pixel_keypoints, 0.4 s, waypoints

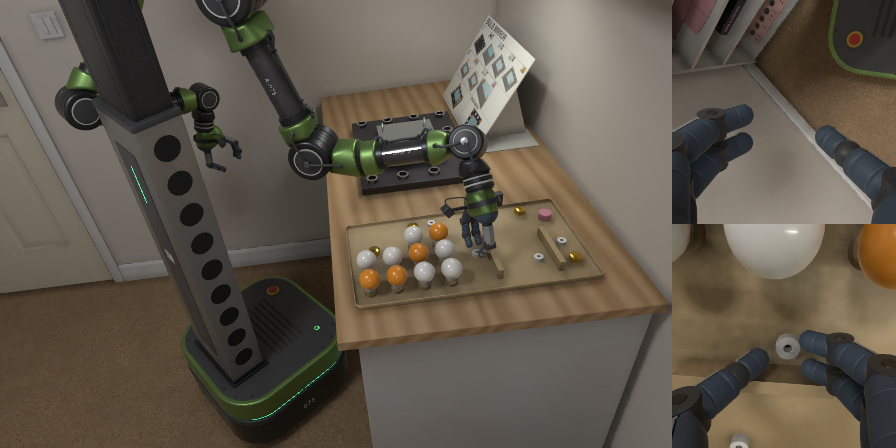R 317 49 1131, 12 79 60, -24 -57 79, 22, tips 0 -20 145, 12 19 146, -12 20 146. L -350 -207 1666, 41 54 74, -65 74 -19, 46, tips 0 32 145, 12 -31 147, -12 -30 147. Base. Camera 1594, -12 -79 -61

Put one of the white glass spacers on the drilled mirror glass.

R642473508643545510636531505t500502500i500499500m500498500 L372369500385418499401392501t500501500i500500500m500500500 B500500500
